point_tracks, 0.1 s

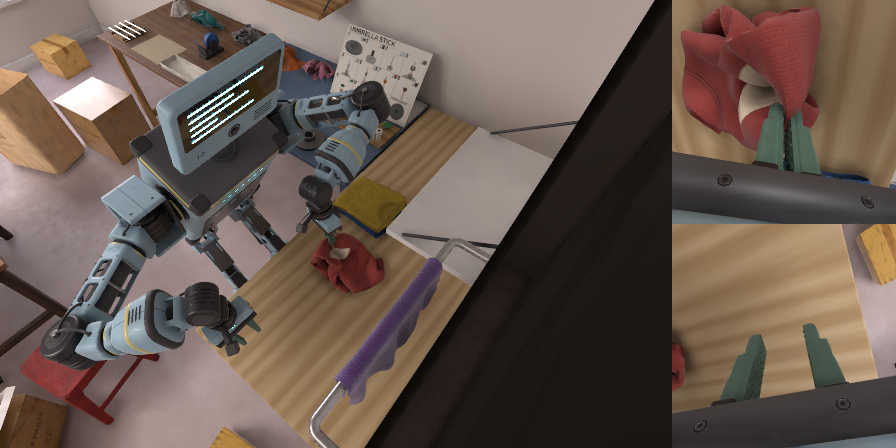R -219 277 933, 27 53 80, -72 66 -20, 36. L -16 48 1159, 19 66 72, -56 -53 63, 4. Base. Camera 1854, -4 -58 -81
0: (223.6, 317.2, 0.837)
1: (256.5, 325.0, 0.939)
2: (239.5, 341.0, 0.928)
10: (321.6, 212.0, 1.073)
11: (327.6, 236.2, 1.167)
12: (331.9, 240.5, 1.152)
base: (0.000, 0.000, 0.000)

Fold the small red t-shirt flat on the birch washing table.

0: (223.6, 317.1, 0.837)
1: (256.5, 325.0, 0.939)
2: (239.5, 341.0, 0.928)
10: (318.5, 213.3, 1.092)
11: (325.0, 237.0, 1.186)
12: (328.4, 240.6, 1.174)
